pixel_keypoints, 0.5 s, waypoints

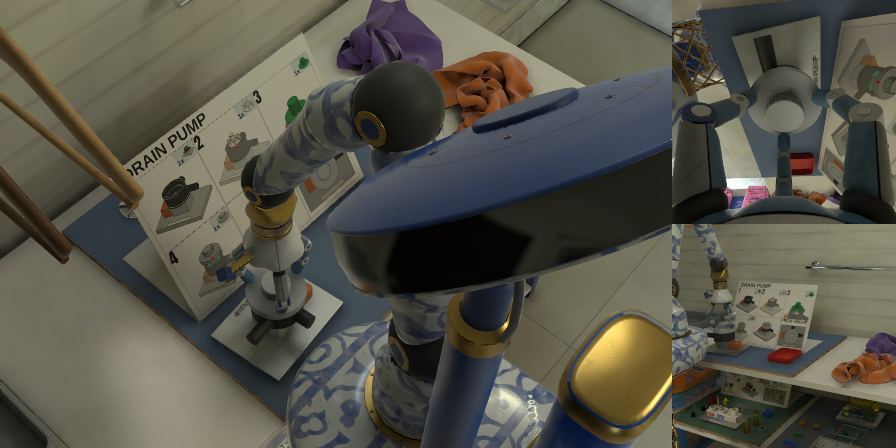R -94 91 1446, -1 60 80, -24 -78 58, 70, tips 0 -43 147, 38 22 147, -37 21 147. Base. Camera 1355, 2 -59 -80

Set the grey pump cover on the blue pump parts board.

R436518499419609506458562494t500505500i496498500m504498500
